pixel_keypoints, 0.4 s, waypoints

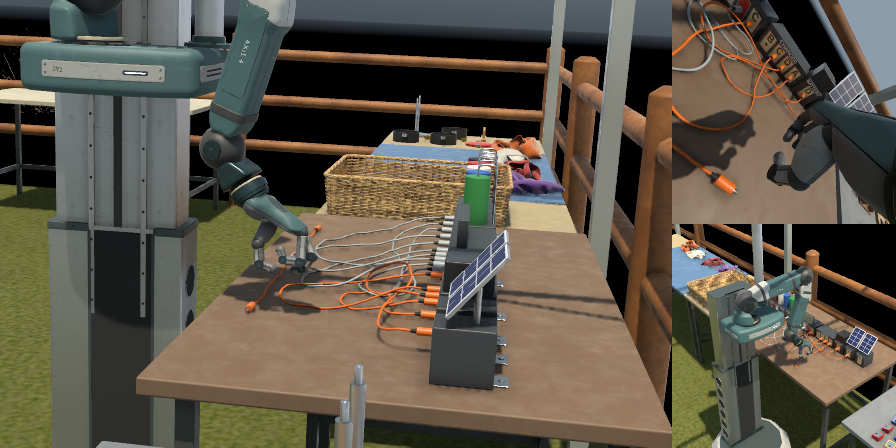R -90 88 1626, -7 100 5, 98 8 -16, 11, tips 18 29 107, 17 65 108, 6 44 74. Base. Camera 498, 4 -98 -21

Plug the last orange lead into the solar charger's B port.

R418514521404617521423620521t500500500i500500500m500500500 B500500500
